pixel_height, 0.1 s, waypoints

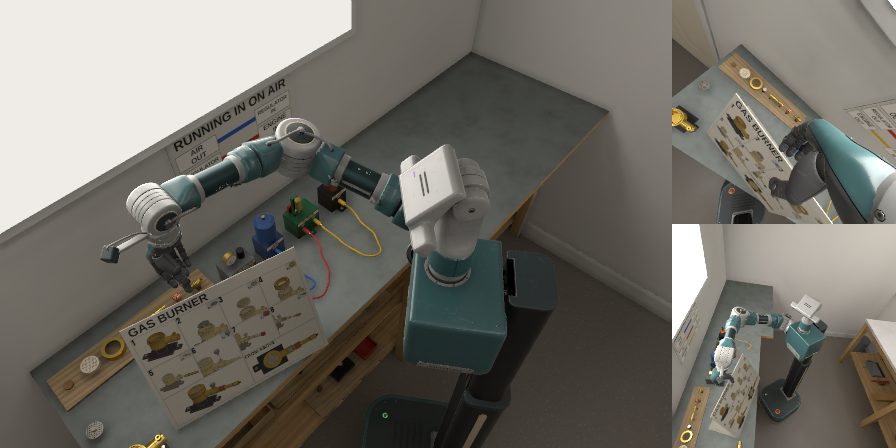R -344 874 575, 36 88 -30, -67 47 58, 40, tips 15 19 124, 21 74 125, 4 74 125, -13 75 121, -28 77 109. Base. Camera 1227, -2 77 64, 100 3 0

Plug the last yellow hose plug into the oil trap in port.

R155279338498524499499t500500500m500500500r500500500l500500500 B500500500
